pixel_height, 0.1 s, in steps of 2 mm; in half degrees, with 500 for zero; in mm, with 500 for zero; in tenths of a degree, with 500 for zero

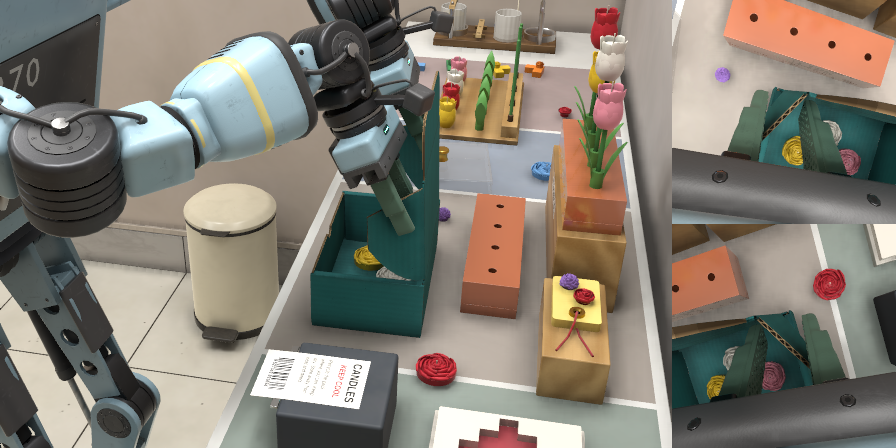R 82 523 899, 44 89 -12, -27 0 -96, 31. L 122 518 1103, 46 89 -7, -13 0 -99, 27. Base. Camera 1547, 0 51 86, 100 0 0

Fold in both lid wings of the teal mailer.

R404210513501498504484 L423137515500503505487
